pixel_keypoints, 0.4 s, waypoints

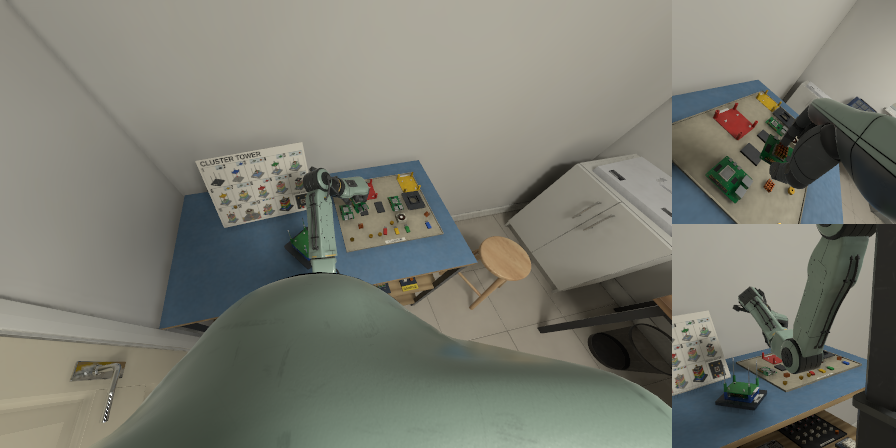R 78 -100 906, 14 43 89, 90 -43 6, 18, tips 20 30 148, 21 81 150, 8 54 76, -13 52 67. Base. Camera 870, 0 -53 -85

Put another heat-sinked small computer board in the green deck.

R483444382486475397491469399t502519495i502483495m500499501r500500500 B500500500
